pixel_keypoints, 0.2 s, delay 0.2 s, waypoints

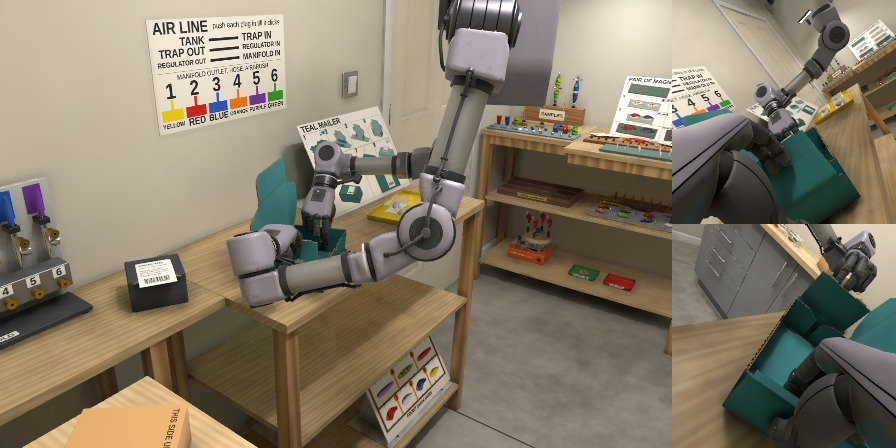R -30 43 1480, 0 93 37, -26 35 -90, 3, tips 16 33 124, 21 51 125, 5 51 124, -12 43 55, -28 40 51. L -96 81 1210, 12 59 80, -18 81 -56, 57, tips 15 -11 124, 24 -83 125, 5 -83 126, -11 -40 66, -27 -38 60. Base. Camera 638, 0 -93 -38

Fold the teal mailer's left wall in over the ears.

R487463503489526499487529504t504533485i499485493m500487493r500500502l500500500 L451493541457564537465518538t500500500i500499500m500499499r500499499l500500499 B500500500
